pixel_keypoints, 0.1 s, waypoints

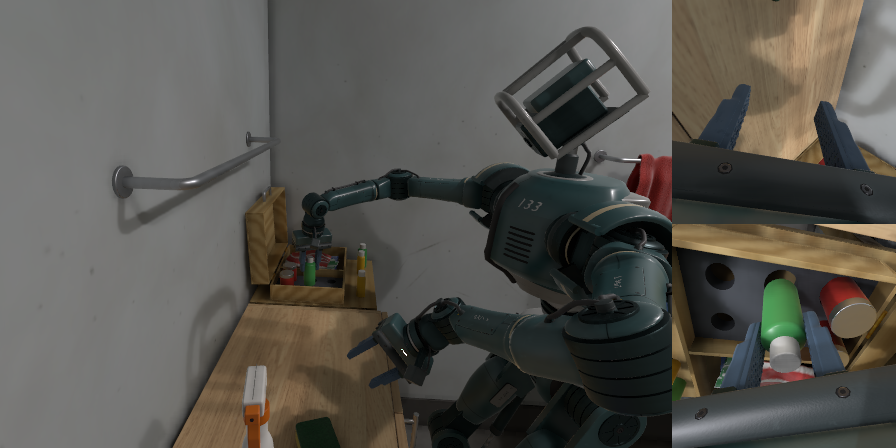R -82 130 1198, -11 87 47, -93 7 -35, 35. L 56 276 747, -69 55 47, -61 -79 4, 58. Base. Camera 585, 3 -95 -30

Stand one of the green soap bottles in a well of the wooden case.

R476512501479561500465564502 L576674500 B500500500
